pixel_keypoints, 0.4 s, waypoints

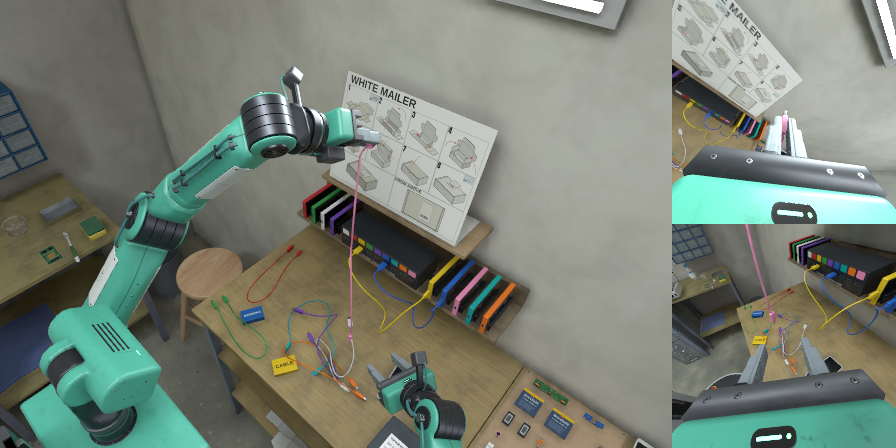R 106 311 1024, -39 -21 90, 89 -32 32, 50. L 57 -146 801, 73 -3 68, 67 -12 -73, 8. Base. Camera 1256, -1 -72 -69

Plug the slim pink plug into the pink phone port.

R570744511530711512553694509 L479363497534369505525373497 B500500500
